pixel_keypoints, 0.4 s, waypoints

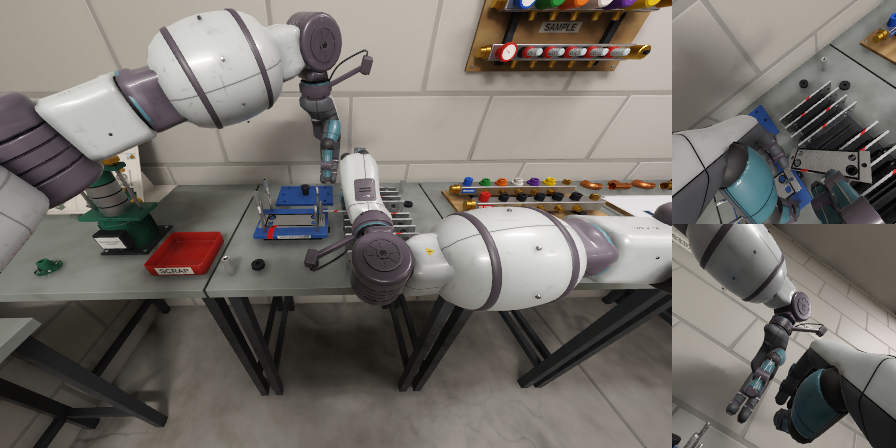R 32 -105 499, -2 -26 97, -1 -97 -26, 7, tips 20 43 153, 29 69 153, 6 72 155. L -18 -120 544, -2 99 13, -5 13 -99, 46, tips 21 -26 153, 30 -92 155, 6 -91 155. Base. Head -1 37. Camera 1230, 0 -79 -61

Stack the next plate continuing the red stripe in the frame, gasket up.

R519434500513444505513412495t501492500i500511501m500509500 L492347500490423493493426506t500501500i500501500m500499500 B500500500 E500500
